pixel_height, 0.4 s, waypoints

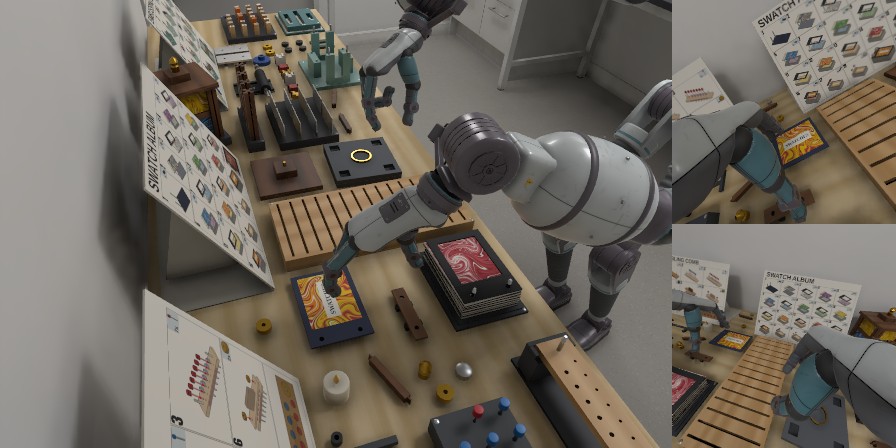R 107 477 831, 12 91 -41, -96 0 -28, 27, tips 21 25 153, 22 91 155, 9 54 93. L 59 559 505, -1 100 7, 96 -1 30, 119, tips 21 13 152, 30 -128 154, 6 -129 154. Base. Camera 650, 0 67 74, 100 1 0

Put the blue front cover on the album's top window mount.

R390118173500500500501t500500500i500499500m500500500 L328283064490500500499t500500500i500499499 B500500500
